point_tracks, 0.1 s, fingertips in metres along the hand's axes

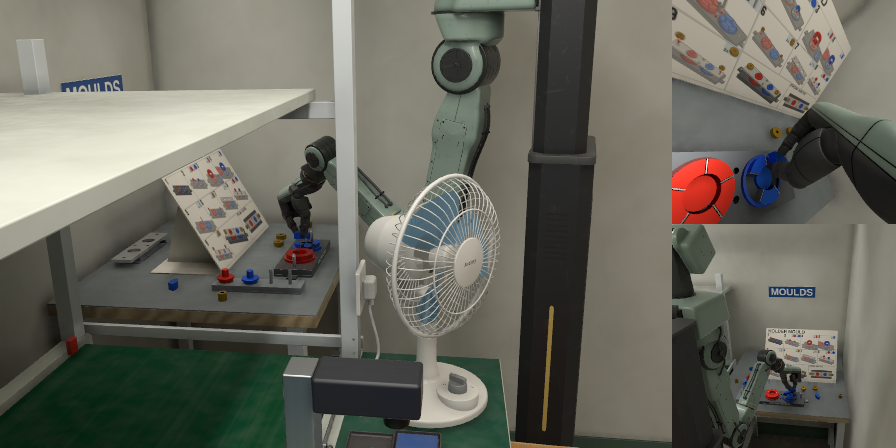R -97 13 1797, 14 89 44, -68 -24 69, 3, tips 20 41 148, 22 71 150, 8 54 76, -13 52 67. Base. Camera 1371, -3 -96 -27
0: (290.9, 186.8, 1.743)
1: (301.3, 229.1, 1.789)
2: (295.7, 227.0, 1.805)
3 thumb: (0.020, 0.041, 0.148)
4 index: (0.022, 0.071, 0.150)
5 middle: (0.008, 0.054, 0.076)
6 ring: (-0.013, 0.052, 0.067)
base: (0.000, 0.000, 0.000)

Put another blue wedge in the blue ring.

0: (291.1, 186.9, 1.744)
1: (301.0, 229.1, 1.790)
2: (296.1, 227.1, 1.804)
3 thumb: (0.021, 0.049, 0.146)
4 index: (0.023, 0.064, 0.147)
